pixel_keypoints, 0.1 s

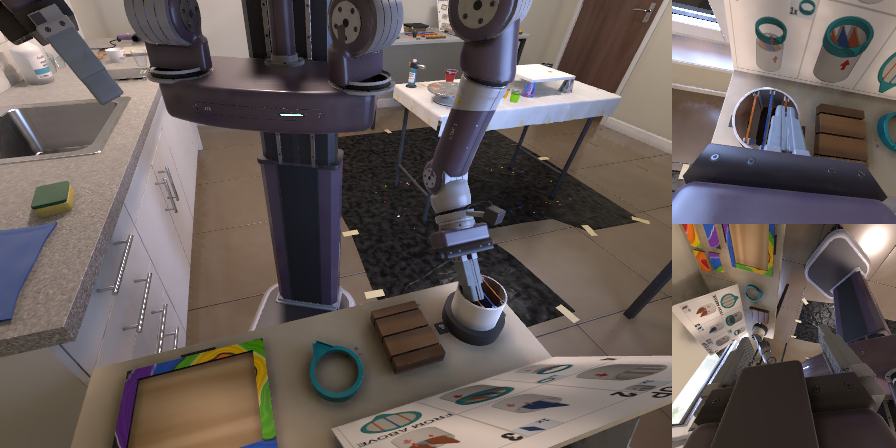R -298 -171 428, 40 75 53, -55 -28 79, 94. L 251 127 606, 20 98 -8, -96 18 -22, 1. Base. Camera 567, 1 -78 -63

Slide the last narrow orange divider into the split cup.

R187147500270298500270304500 L620506500626605497643599503 B500500500
